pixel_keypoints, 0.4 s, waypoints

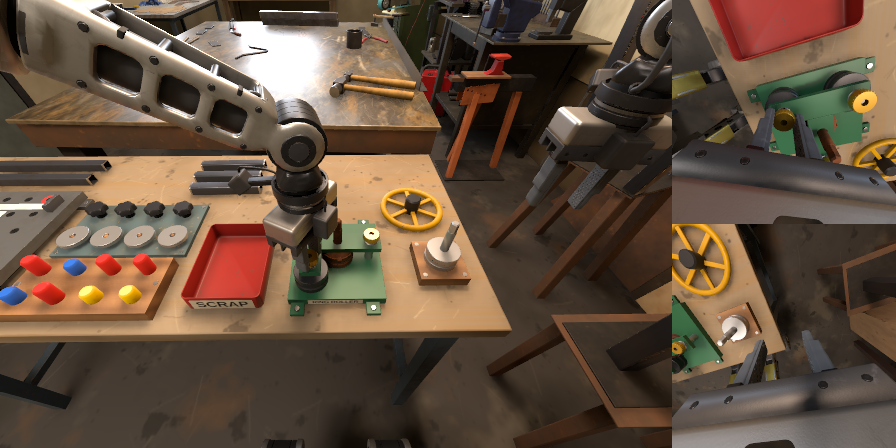R 323 -39 389, 0 70 72, 99 7 -7, 50. L -44 52 432, 0 70 72, 46 -64 62, 27. Base. Head 0 46. Camera 1233, 0 -70 -72

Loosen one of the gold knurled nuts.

R781338499693457499743461499 L465462500490543473455548528 B500500500 E500499
